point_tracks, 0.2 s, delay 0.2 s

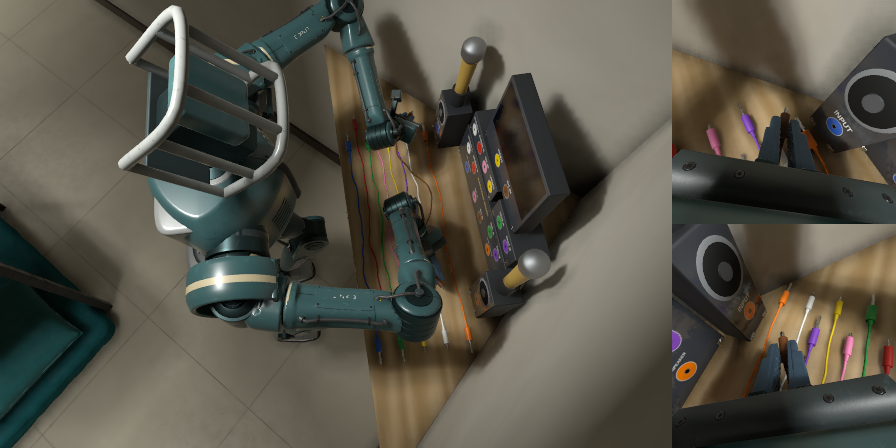R 245 130 1116, 48 80 36, -81 56 -18, 10. L 198 -293 1270, 42 -39 82, 86 46 -22, 10. Base. Camera 1981, -5 -35 -94
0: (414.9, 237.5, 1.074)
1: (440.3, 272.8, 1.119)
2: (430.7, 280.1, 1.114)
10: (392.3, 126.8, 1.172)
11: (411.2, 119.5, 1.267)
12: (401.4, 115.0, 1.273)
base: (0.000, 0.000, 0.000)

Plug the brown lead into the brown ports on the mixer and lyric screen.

0: (406.2, 224.1, 1.079)
1: (436.6, 252.5, 1.131)
2: (432.1, 258.8, 1.125)
10: (383.8, 125.8, 1.134)
11: (409.8, 123.5, 1.222)
12: (404.4, 118.9, 1.228)
